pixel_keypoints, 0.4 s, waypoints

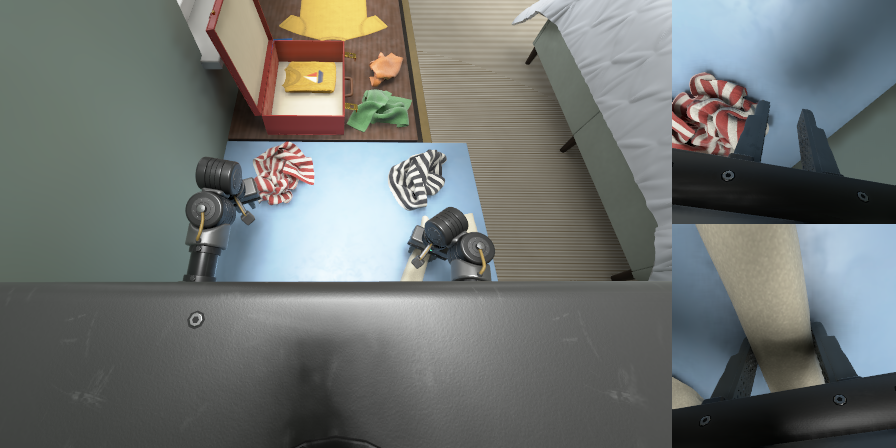R 258 90 837, 0 40 92, -90 -41 18, 50. L -257 -50 782, -6 25 97, -94 31 -14, 28. Base. Head 0 66. Camera 1618, 0 -41 -91

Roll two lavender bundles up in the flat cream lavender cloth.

R609520502604543507584538497 L396450500 B500500500
